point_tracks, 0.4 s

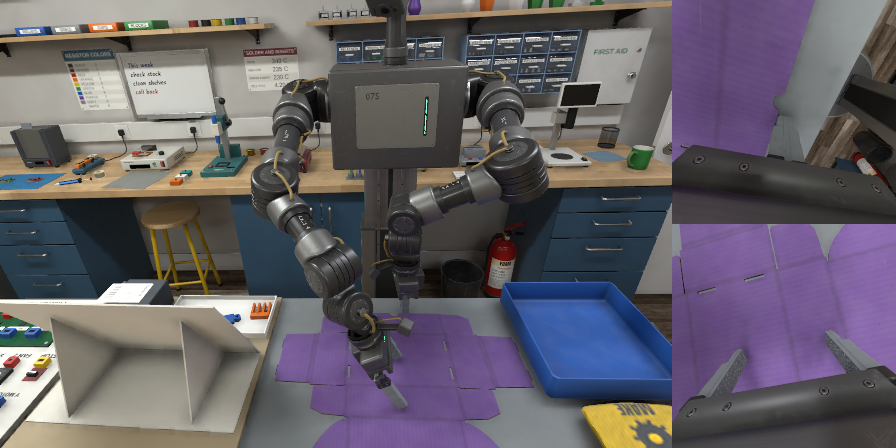R 128 316 788, 51 77 37, -7 47 -88, 110. L 177 216 982, 8 87 48, 0 -48 88, 0. Base. Camera 673, -5 -88 -47
0: (369.1, 337.4, 0.743)
1: (394.7, 351.5, 0.845)
2: (399.4, 403.5, 0.730)
10: (404.0, 268.7, 0.924)
11: (402.9, 304.0, 0.991)
12: (404.2, 309.2, 0.973)
base: (0.000, 0.000, 0.000)

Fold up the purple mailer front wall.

0: (369.0, 340.9, 0.748)
1: (394.2, 354.9, 0.850)
2: (398.7, 406.9, 0.735)
10: (419.5, 271.0, 0.918)
11: (404.3, 304.8, 0.986)
12: (405.5, 310.2, 0.969)
